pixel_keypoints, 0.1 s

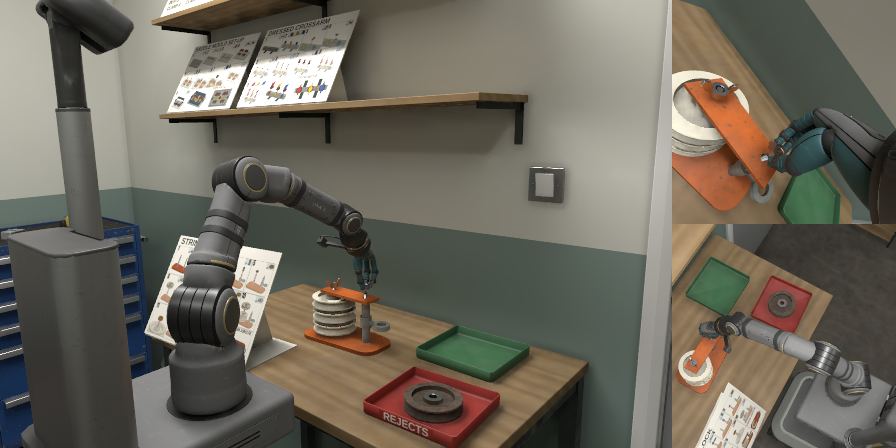R 75 157 1366, 2 98 18, 55 -16 82, 14, tips 12 26 105, 18 52 105, 3 53 105. Base. Camera 574, -2 -98 -18

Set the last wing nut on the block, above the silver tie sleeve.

R527522500525591504529588496t501511497i500493498m500495499 B500500500
